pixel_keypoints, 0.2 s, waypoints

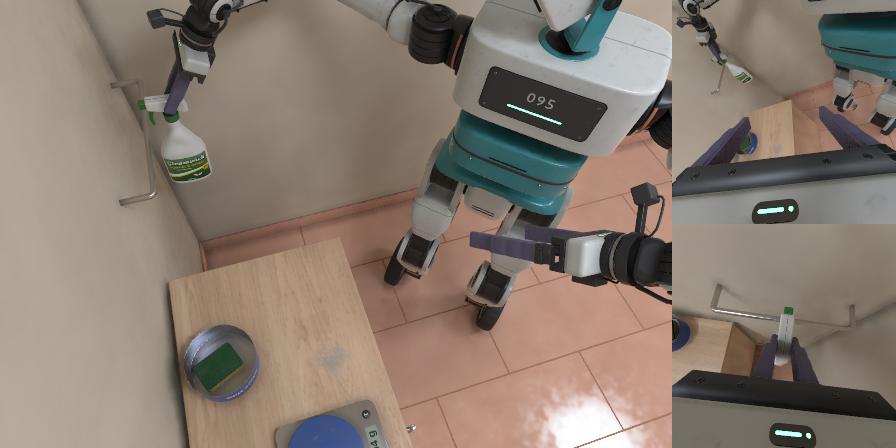R -363 -265 1029, -52 56 64, -28 -82 49, 24. L 278 20 768, -55 -13 83, 84 -7 54, 128. Camera 1089, 1 -52 -86

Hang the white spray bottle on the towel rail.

R345257499327326503326316492 L739536500
